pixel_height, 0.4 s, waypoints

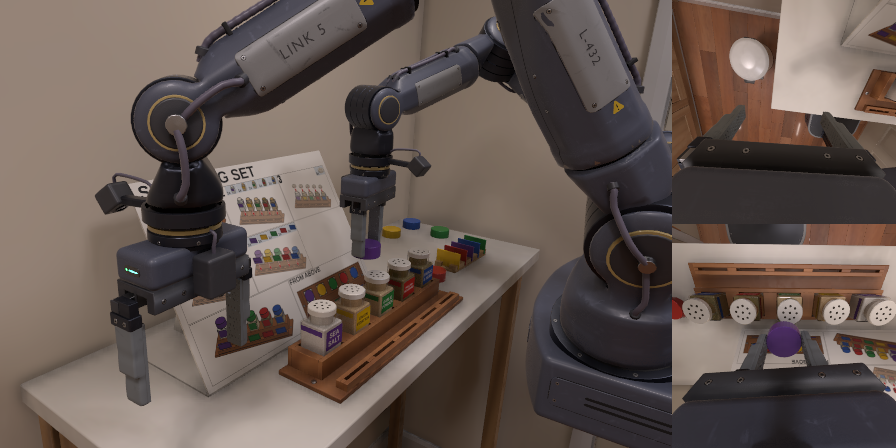R 60 284 812, 0 100 0, -50 0 -86, 47. L -127 269 429, 0 100 0, 54 0 84, 110. Base. Camera 427, 1 29 96, 100 -3 0

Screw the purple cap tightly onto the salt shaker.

R340262143500473500490 L192357157 B500500500
